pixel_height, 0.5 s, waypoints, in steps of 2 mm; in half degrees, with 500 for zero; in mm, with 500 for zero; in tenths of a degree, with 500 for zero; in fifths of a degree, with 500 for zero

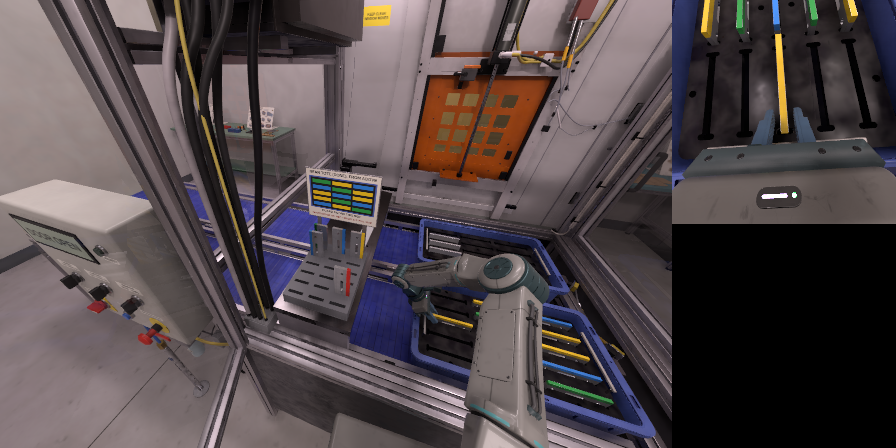R 375 786 494, 60 77 -21, -33 0 -94, 27. Base. Head 16 35. Camera 1615, 0 58 81, 100 0 0

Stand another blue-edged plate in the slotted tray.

R429293474534556506500 B500500500 E500500
